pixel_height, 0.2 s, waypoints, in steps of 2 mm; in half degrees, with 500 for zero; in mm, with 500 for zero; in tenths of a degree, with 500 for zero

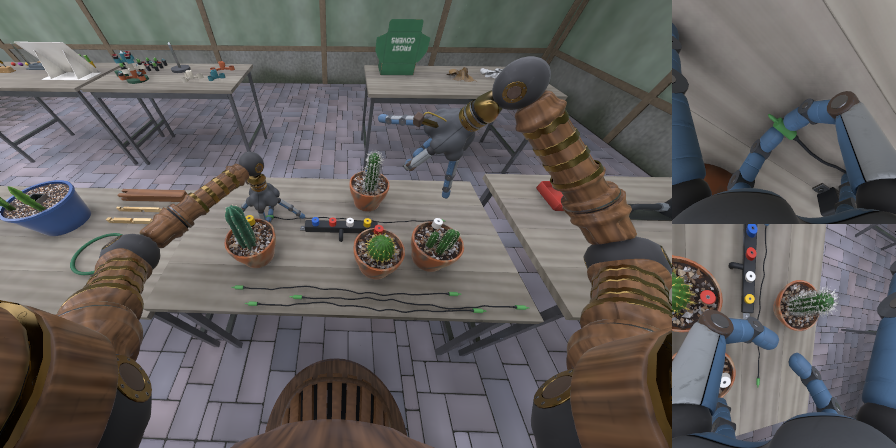R 221 390 561, -40 83 38, 62 -6 78, 25, tips 0 -22 163, 144 0 159, 0 22 163, -144 0 159. L -289 746 644, 0 100 0, 3 0 100, 8, tips 0 13 162, 138 0 164, 0 -14 161, -143 0 160. Base. Camera 747, 0 77 63, 100 0 0

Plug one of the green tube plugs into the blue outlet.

R410159178500500500501t500500500i503500498m500501500r497500498 L269217000500500500492t500495496i493500506m499510493r507500505 B500500500
